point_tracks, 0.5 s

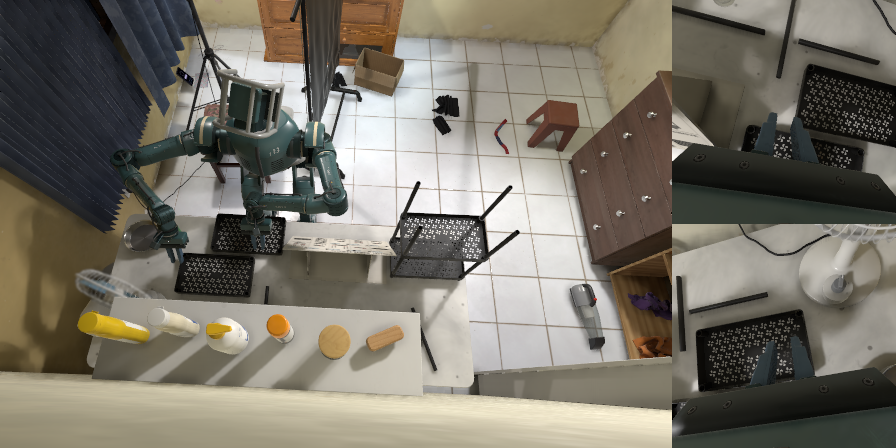R -616 138 1463, -1 82 57, -100 -1 0, 20. L -305 86 1495, -3 80 60, -100 -4 1, 20. Base. Camera 1582, 2 -39 -92
0: (168.6, 233.7, 1.394)
1: (181.4, 258.6, 1.463)
2: (170.9, 258.5, 1.463)
10: (255.0, 220.5, 1.422)
11: (253.0, 244.5, 1.495)
12: (263.2, 244.9, 1.495)
base: (0.000, 0.000, 0.000)

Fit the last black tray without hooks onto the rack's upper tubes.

0: (165.5, 251.5, 1.458)
1: (177.5, 274.0, 1.530)
2: (167.5, 273.6, 1.530)
10: (246.6, 238.7, 1.483)
11: (244.9, 261.0, 1.555)
12: (254.7, 261.4, 1.555)
